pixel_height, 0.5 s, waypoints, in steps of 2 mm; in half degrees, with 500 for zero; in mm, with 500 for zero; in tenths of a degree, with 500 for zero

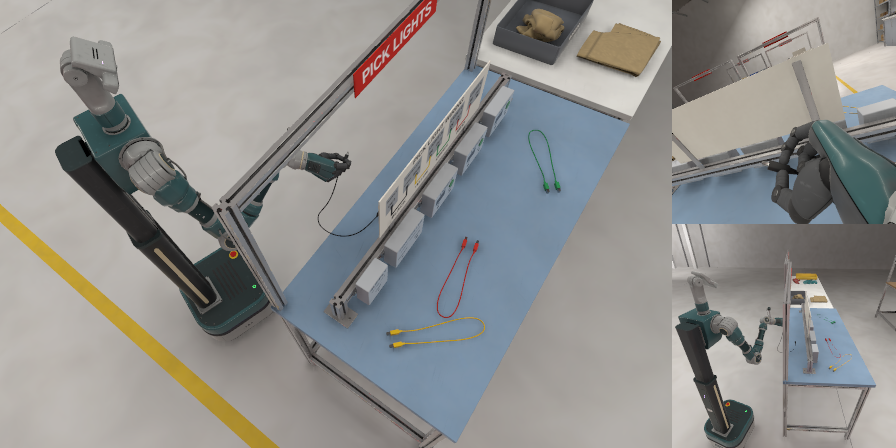R -65 1136 898, 73 48 49, 60 -11 -79, 1, tips 18 35 107, 22 56 108, 6 45 63, -10 43 56, -22 42 51. Base. Camera 2252, -8 86 50, 100 9 0

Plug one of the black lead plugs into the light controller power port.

R334135612518520474499t503513493i499489493m500500500r500499500l501500500 B500500500
